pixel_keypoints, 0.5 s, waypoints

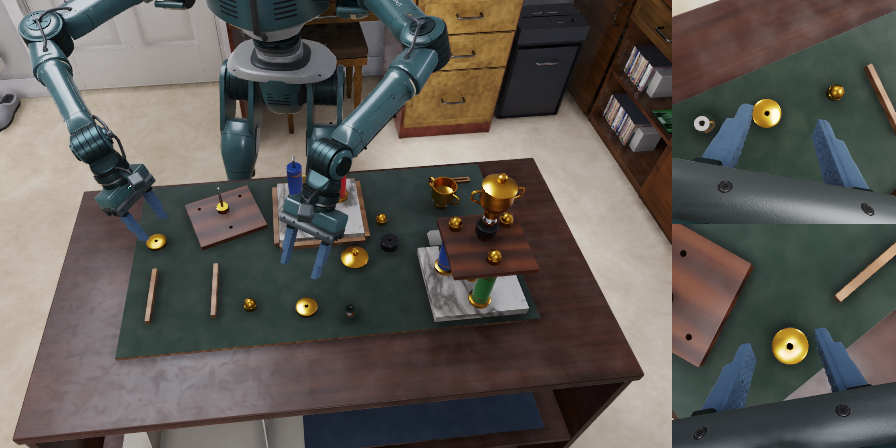R -390 1 1128, 33 73 60, -39 69 -61, 57. L -64 75 990, -26 89 37, -86 -39 34, 57. Base. Camera 925, -1 -66 -76

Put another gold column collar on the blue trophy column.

R284434500 L481512532450586523485607529 B500500500
